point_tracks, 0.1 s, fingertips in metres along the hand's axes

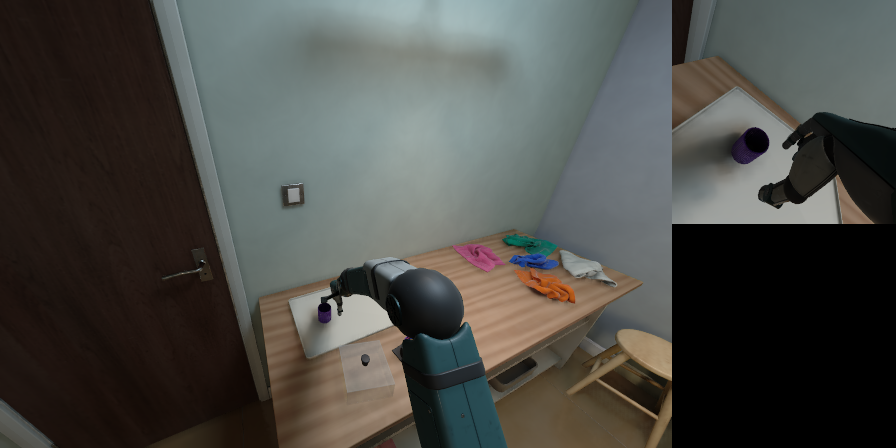R 3 303 845, 0 89 45, -26 -44 86, 41, tips 15 8 125, 15 85 125, 6 44 74. Base. Camera 1530, 0 -90 -44
0: (335.9, 278.4, 0.791)
1: (338.0, 309.5, 0.819)
2: (333.8, 297.3, 0.872)
3 thumb: (0.015, 0.008, 0.125)
4 index: (0.015, 0.085, 0.125)
5 middle: (0.006, 0.044, 0.074)
base: (0.000, 0.000, 0.000)

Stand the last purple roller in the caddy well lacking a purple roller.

0: (326.1, 275.4, 0.806)
1: (328.8, 305.8, 0.835)
2: (324.6, 294.2, 0.887)
3 thumb: (0.015, 0.007, 0.125)
4 index: (0.015, 0.086, 0.125)
5 middle: (0.006, 0.044, 0.073)
